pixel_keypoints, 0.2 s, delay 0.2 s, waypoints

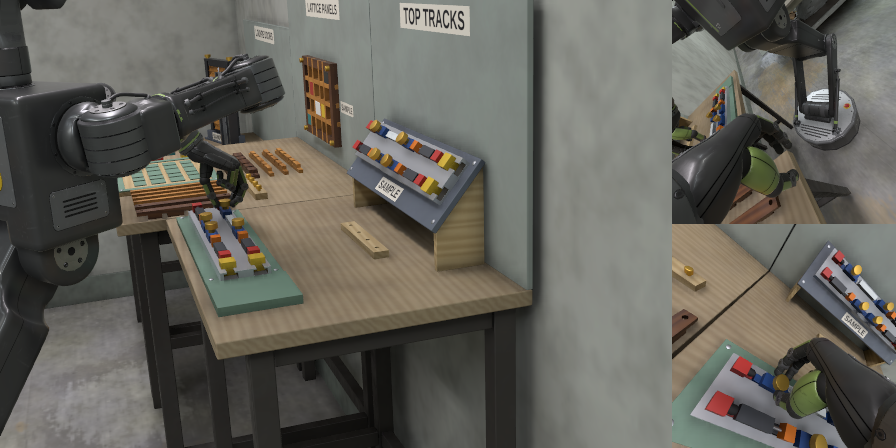R -237 -49 1840, 6 96 28, 97 -12 21, 18, tips 12 31 124, 25 63 125, 5 64 125, -10 43 56, -22 42 51. L -529 -70 1969, 6 96 28, -20 -26 94, 30, tips 15 -24 124, 24 -69 125, 6 -70 125, -10 -40 66, -21 -39 60. Base. Camera 516, -6 -96 -28

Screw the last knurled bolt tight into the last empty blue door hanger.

R383381500380468494396460506t503502501i499499501m501499500r500497510l501497509 L260375500268449500267456500t499500500i500500500m500500500r500499500l500500500 B500500500
